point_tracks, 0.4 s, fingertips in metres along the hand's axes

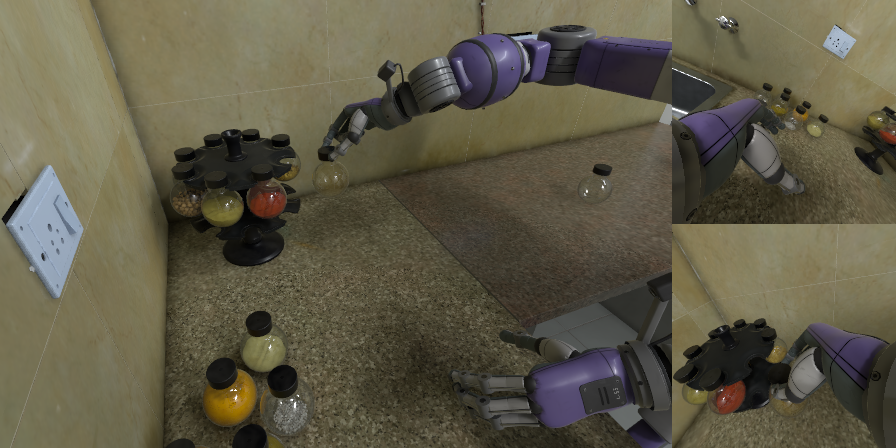R -11 -143 726, -65 73 23, -31 -53 79, 20, tips 15 23 124, 15 70 125, 6 44 63, -10 42 56. L 186 167 465, -51 4 86, 79 -37 49, 86, tips 15 4 124, 21 -98 126, 4 -97 126, -12 -98 122. Camera 534, -4 -82 -56
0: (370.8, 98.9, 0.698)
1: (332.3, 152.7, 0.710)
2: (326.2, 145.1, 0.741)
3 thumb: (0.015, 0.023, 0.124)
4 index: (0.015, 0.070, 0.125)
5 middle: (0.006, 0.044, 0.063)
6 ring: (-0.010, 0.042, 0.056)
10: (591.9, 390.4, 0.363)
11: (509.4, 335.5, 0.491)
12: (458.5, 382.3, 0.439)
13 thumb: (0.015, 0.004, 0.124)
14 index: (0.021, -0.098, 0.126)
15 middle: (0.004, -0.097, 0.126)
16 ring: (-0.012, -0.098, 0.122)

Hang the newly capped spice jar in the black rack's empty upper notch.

0: (362.1, 99.4, 0.701)
1: (322.7, 151.3, 0.719)
2: (319.3, 146.7, 0.738)
3 thumb: (0.017, 0.041, 0.120)
4 index: (0.017, 0.053, 0.121)
5 middle: (0.006, 0.044, 0.064)
10: (592.0, 390.5, 0.363)
11: (509.4, 335.5, 0.491)
12: (458.6, 382.3, 0.439)
14 index: (0.021, -0.098, 0.125)
